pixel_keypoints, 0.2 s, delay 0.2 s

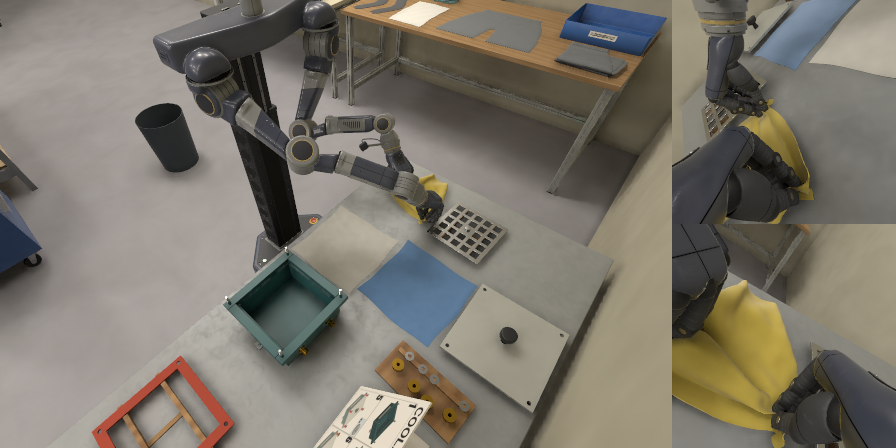R 299 -31 1187, 6 64 76, 87 -41 28, 0, tips 13 39 125, 18 51 126, 4 51 126, -13 47 121, -28 49 109. L 217 -131 1277, 5 65 76, -48 -65 59, 0, tips 15 -38 126, 24 -49 125, 5 -48 126, -13 -47 122, -28 -49 109. Base. Camera 916, -5 -65 -76

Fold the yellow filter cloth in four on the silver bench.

R589447488582487489588483489t505526489i502485494m501493497r500500500l500500500 L563403494558440495562445495t503473489i496512495m500508496r500500500l500499500 B500500500
